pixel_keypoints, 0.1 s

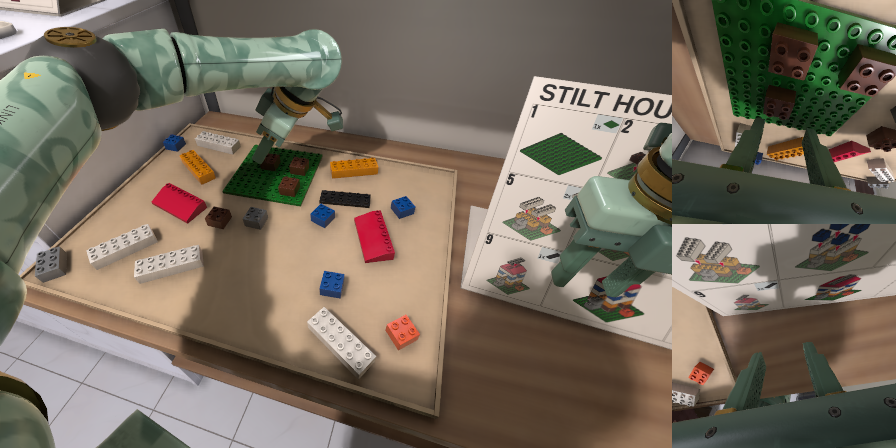R 281 61 360, 0 67 74, 97 18 -16, 43. L -141 -148 636, -52 46 72, -24 73 -64, 43. Base. Head 27 48. Camera 440, 0 -67 -74

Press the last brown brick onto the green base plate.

R830464500 L431317436408410449422380453 B500500500 E500500
